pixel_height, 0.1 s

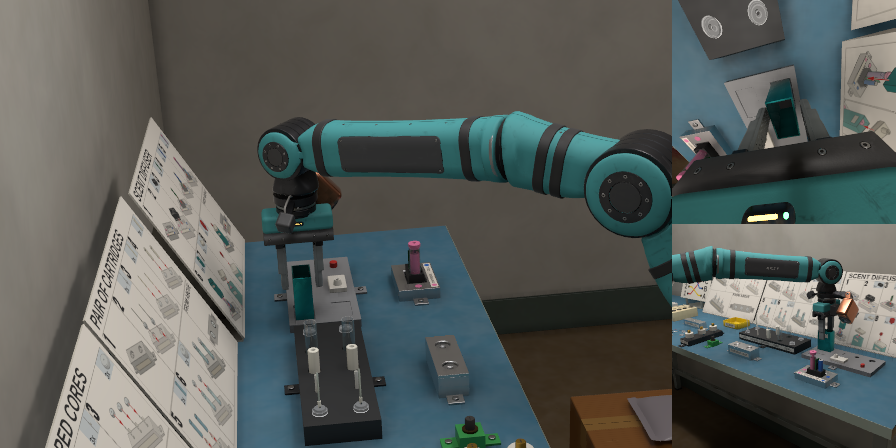R -100 746 1662, 0 100 0, -100 0 -8, 44. Camera 818, -2 37 93, 100 6 0

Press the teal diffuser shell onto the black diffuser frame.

R301278073500500500474
